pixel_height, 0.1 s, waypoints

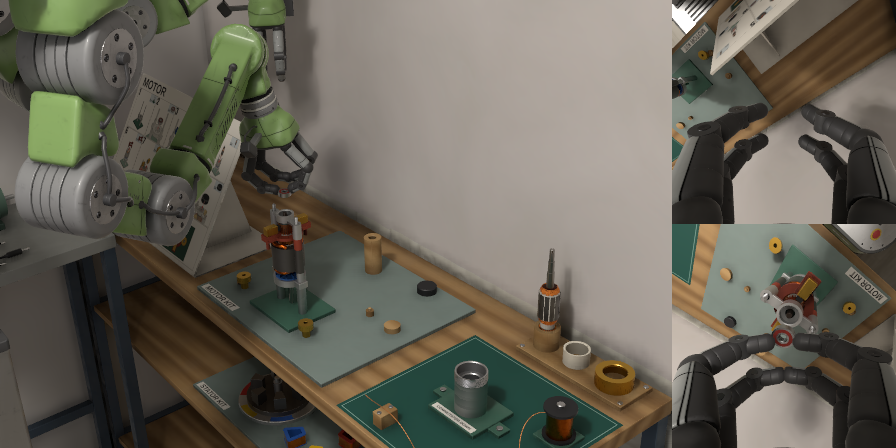R -110 698 1483, 23 97 8, -93 20 31, 15, tips 18 -15 131, 18 16 131, -18 6 131, -18 -7 130. L -148 592 1782, 1 100 0, -1 0 100, 33, tips 18 25 146, 18 -24 146, -18 -25 147, -18 24 147. Base. Camera 927, -2 46 89, 100 5 0

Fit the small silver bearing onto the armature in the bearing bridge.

R287198212499500502486t500504498i500495498m500496498r500504498 L271069335500500500501t500501500i500499500m500501500r500499500 B500500500
